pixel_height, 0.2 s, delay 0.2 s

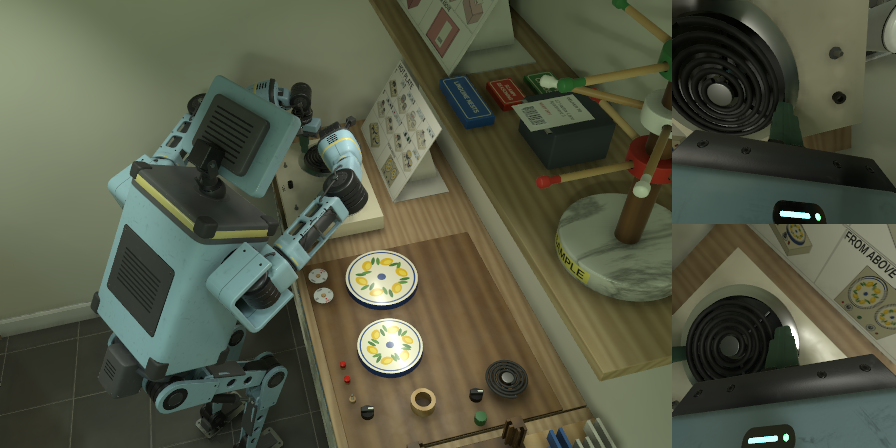R -35 1332 1655, 19 83 53, 94 -1 -33, 0. L -183 1332 1713, -3 100 1, -95 -3 31, 0. Base. Camera 1420, -4 70 71, 100 6 0

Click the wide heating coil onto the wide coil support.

R348158083501498503500 L304149083499500497500
